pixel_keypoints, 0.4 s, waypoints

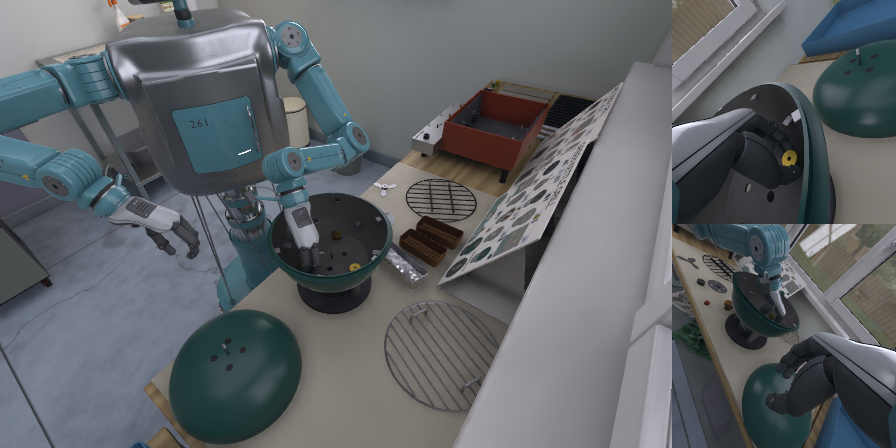R -314 53 683, 15 73 66, 97 3 -25, 33, tips 15 23 124, 23 71 125, 7 71 125. L -73 86 776, -1 75 67, -52 -57 64, 22, tips 15 -29 124, 24 -66 125, 7 -66 126. Base. Camera 1492, -5 -73 -68

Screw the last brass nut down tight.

R316469501335536499355538501t500500500i500500500m500500500 L465497503467549497468559510t501484495i499507498m499508496 B500500500
